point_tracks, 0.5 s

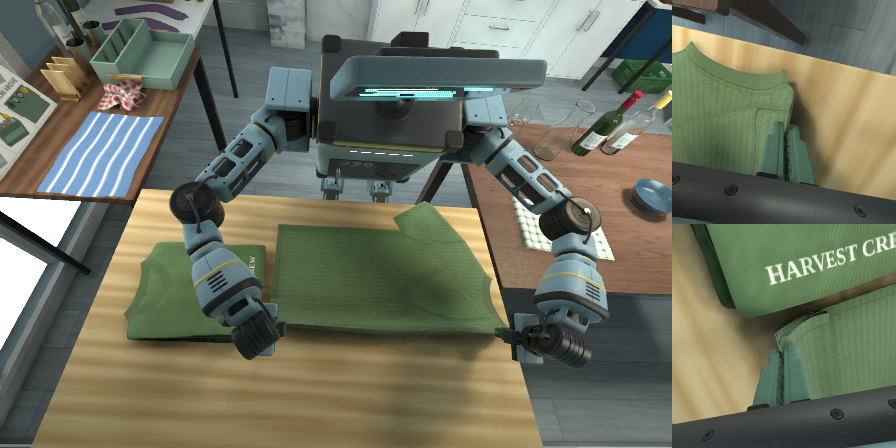R -168 261 795, -6 22 97, 4 -97 22, 3. L 451 297 834, -9 22 97, -5 97 -23, 4. Base. Camera 890, 9 -52 -85
0: (262.7, 328.4, 0.678)
1: (270.0, 327.8, 0.792)
2: (270.9, 318.4, 0.798)
10: (531.2, 338.1, 0.717)
11: (500.1, 336.3, 0.831)
12: (499.5, 327.1, 0.837)
base: (0.000, 0.000, 0.000)

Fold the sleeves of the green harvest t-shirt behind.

0: (262.2, 349.4, 0.687)
1: (269.8, 341.1, 0.804)
2: (270.4, 332.8, 0.807)
10: (527.1, 358.6, 0.726)
11: (496.7, 349.2, 0.843)
12: (496.6, 341.3, 0.846)
